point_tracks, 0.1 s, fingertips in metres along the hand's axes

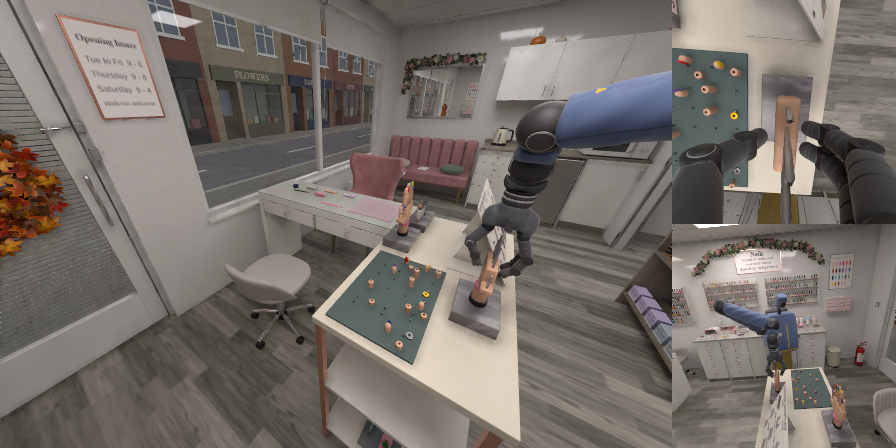R 425 108 612, 0 88 47, 83 26 -49, 42, tips 0 -33 177, 15 32 178, -15 32 178. Camera 1412, -1 -88 -47
0: (506.3, 223.6, 0.556)
1: (477.5, 258.5, 0.627)
2: (504.2, 266.4, 0.597)
3 thumb: (0.000, -0.033, 0.177)
4 index: (0.015, 0.032, 0.178)
5 middle: (-0.015, 0.032, 0.178)

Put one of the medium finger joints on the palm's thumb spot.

0: (512.5, 208.8, 0.537)
1: (482.1, 246.5, 0.608)
2: (509.9, 254.1, 0.578)
4 index: (0.015, 0.033, 0.178)
5 middle: (-0.015, 0.033, 0.178)
